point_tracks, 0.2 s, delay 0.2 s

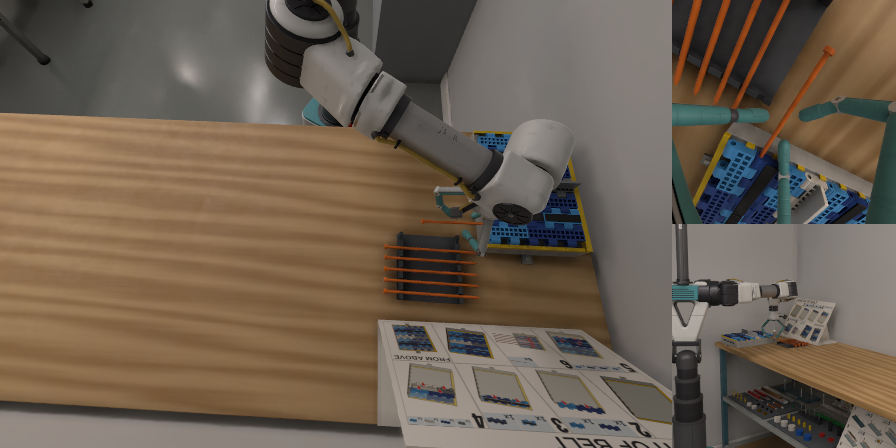R 282 3 702, 2 34 94, 5 -94 34, 40, tips 0 -26 167, 23 13 167, -23 13 167. Base. Camera 682, 0 -34 -94
0: (481.2, 203.5, 0.589)
1: (459.7, 237.0, 0.692)
2: (457.4, 212.3, 0.712)
3: (0.000, -0.026, 0.167)
4: (0.023, 0.013, 0.167)
5: (-0.023, 0.013, 0.167)
base: (0.000, 0.000, 0.000)

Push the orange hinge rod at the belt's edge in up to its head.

0: (465.9, 199.8, 0.576)
1: (451.7, 235.8, 0.676)
2: (450.3, 211.1, 0.697)
